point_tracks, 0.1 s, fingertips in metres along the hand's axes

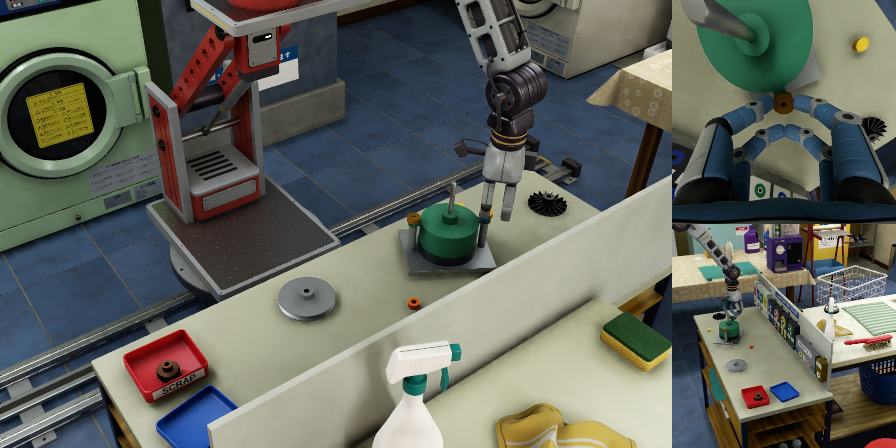R 296 -23 1358, 0 79 62, 27 -59 76, 20, tips 19 -18 146, 18 18 146, -18 6 142, -18 -6 143. Base. Camera 911, 0 -79 -61
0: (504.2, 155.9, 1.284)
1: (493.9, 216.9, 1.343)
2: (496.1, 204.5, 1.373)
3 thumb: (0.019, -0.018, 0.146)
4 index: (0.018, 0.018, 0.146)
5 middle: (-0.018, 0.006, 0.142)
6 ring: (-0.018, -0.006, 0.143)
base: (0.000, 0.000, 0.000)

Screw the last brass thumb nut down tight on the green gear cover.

0: (502.7, 157.9, 1.279)
1: (490.0, 215.8, 1.346)
2: (497.4, 209.9, 1.360)
3 thumb: (0.019, -0.003, 0.141)
4 index: (0.018, -0.003, 0.138)
5 middle: (-0.018, -0.003, 0.139)
6 ring: (-0.018, 0.002, 0.139)
